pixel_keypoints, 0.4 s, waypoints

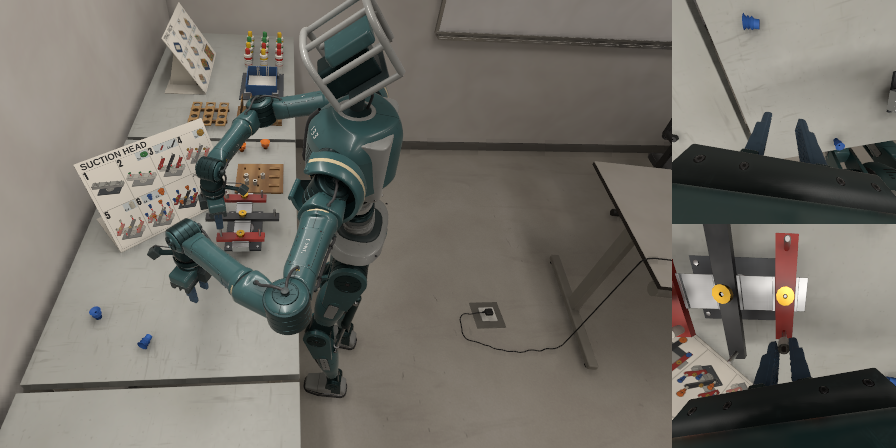R -358 -5 1333, -7 69 72, 33 70 -64, 15. L -345 169 1094, -7 69 72, 37 -65 66, 34. Base. Camera 1970, 7 -69 -72

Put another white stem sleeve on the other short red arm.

R379457506383495503384504508 B500500500
